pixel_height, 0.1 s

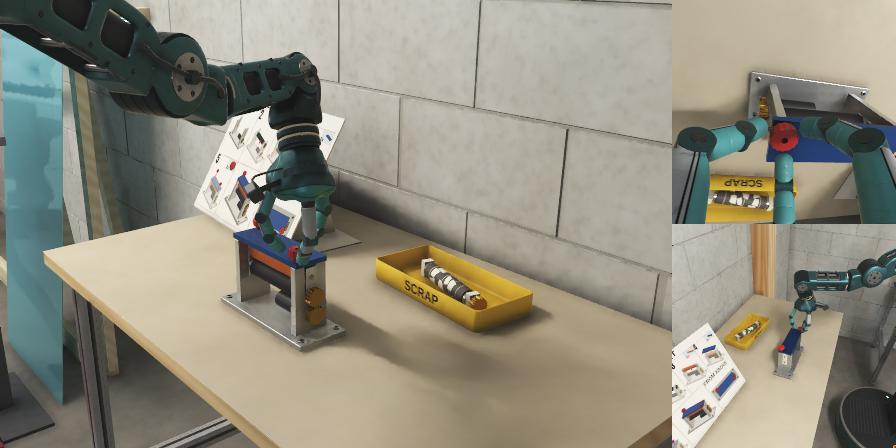R -58 397 1029, -6 98 17, -33 -18 93, 35, tips 0 -26 153, 22 13 153, -22 13 152. Base. Camera 552, 0 33 94, 100 0 0

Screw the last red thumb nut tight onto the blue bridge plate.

R296245155500440499499i500500500m500500500 B500500500
